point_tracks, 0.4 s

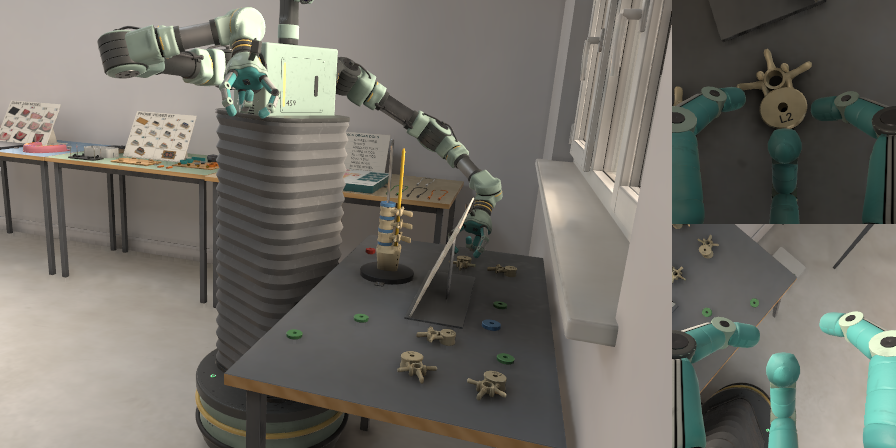R -186 -224 1182, 9 93 -35, -99 13 9, 47, tips 0 -31 137, 37 22 147, 18 -11 95. L 395 94 1695, -38 85 -36, -92 -35 16, 50, tips 0 34 139, 39 -23 147, 18 11 95. Base. Camera 523, 5 -97 -25
0: (244.8, 69.0, 1.224)
1: (262.3, 114.2, 1.179)
2: (231.2, 119.0, 1.185)
3: (0.000, -0.031, 0.137)
4: (0.037, 0.022, 0.147)
5: (0.018, -0.011, 0.095)
10: (477.1, 220.5, 1.739)
11: (454.4, 250.1, 1.701)
12: (476.8, 258.4, 1.690)
13: (0.000, 0.034, 0.139)
14: (0.039, -0.023, 0.147)
15: (0.018, 0.011, 0.095)
base: (0.000, 0.000, 0.000)

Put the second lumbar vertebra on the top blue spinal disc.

0: (244.7, 69.0, 1.224)
1: (262.3, 114.2, 1.179)
2: (231.1, 119.0, 1.185)
4: (0.037, 0.021, 0.146)
10: (475.4, 228.4, 1.743)
11: (452.8, 258.1, 1.705)
12: (475.1, 266.4, 1.694)
14: (0.040, -0.023, 0.147)
15: (0.017, 0.011, 0.095)
